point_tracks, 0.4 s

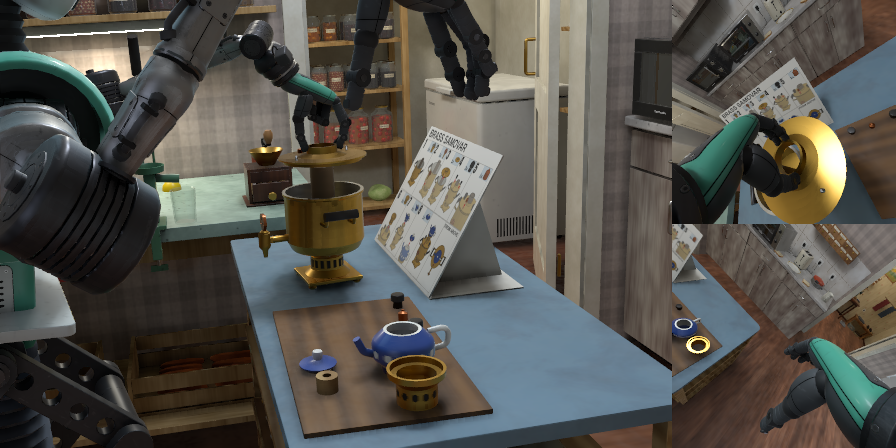R 69 -123 746, 6 96 26, 90 -16 39, 96, tips 15 -12 123, 21 106 124, 4 106 125, -13 107 122, -28 104 102. L -27 -151 1506, 6 96 26, -94 14 -30, 50, tips 15 -14 124, 24 -79 125, 6 -80 125, -10 -43 56, -22 -41 51. Base. Camera 546, -5 -96 -26
0: (405.1, -46.7, 0.714)
1: (353.5, 96.1, 0.723)
2: (462.6, 83.8, 0.769)
3: (0.015, -0.012, 0.123)
4: (0.021, 0.106, 0.124)
5: (0.004, 0.106, 0.125)
6: (-0.013, 0.107, 0.122)
7: (-0.028, 0.104, 0.102)
10: (316.6, 76.9, 1.475)
11: (302.7, 144.0, 1.495)
12: (338.4, 139.9, 1.516)
13: (0.015, -0.014, 0.124)
14: (0.024, -0.079, 0.125)
15: (0.006, -0.080, 0.125)
16: (-0.010, -0.043, 0.056)
17: (-0.022, -0.041, 0.051)
base: (0.000, 0.000, 0.000)

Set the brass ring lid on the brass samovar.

0: (404.8, -46.7, 0.714)
1: (353.3, 96.1, 0.723)
2: (462.4, 83.8, 0.768)
10: (315.9, 72.0, 1.499)
11: (307.7, 138.2, 1.515)
12: (331.4, 134.1, 1.546)
13: (0.017, -0.036, 0.120)
14: (0.023, -0.066, 0.123)
15: (0.006, -0.069, 0.123)
16: (-0.011, -0.042, 0.056)
17: (-0.021, -0.041, 0.052)
